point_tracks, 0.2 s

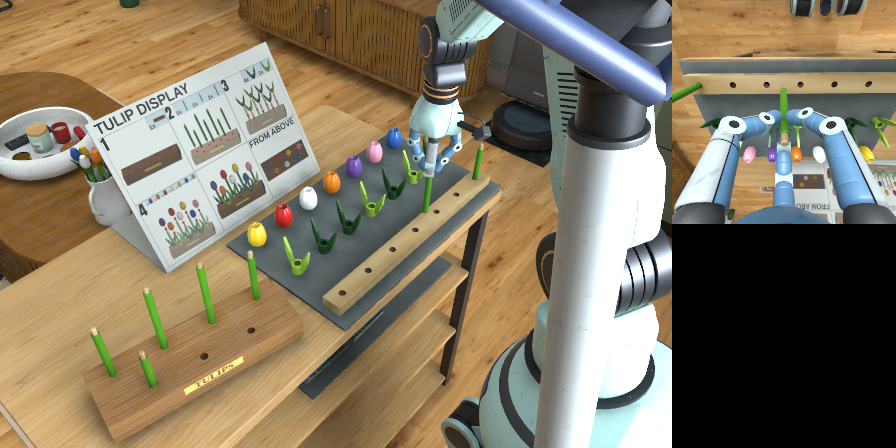R 174 -105 1101, 0 73 68, -95 21 -22, 6, tips 0 -11 145, 10 6 146, -10 5 145. Base. Camera 833, 0 -73 -68
0: (436.9, 109.9, 1.019)
1: (435.9, 164.6, 1.104)
2: (422.9, 167.3, 1.098)
3: (0.000, -0.011, 0.145)
4: (0.010, 0.006, 0.146)
5: (-0.010, 0.005, 0.145)
base: (0.000, 0.000, 0.000)

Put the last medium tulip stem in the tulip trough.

0: (416.5, 117.2, 0.990)
1: (415.5, 173.3, 1.074)
2: (405.1, 175.3, 1.069)
3: (0.000, 0.003, 0.137)
4: (-0.009, -0.005, 0.133)
5: (0.009, -0.005, 0.133)
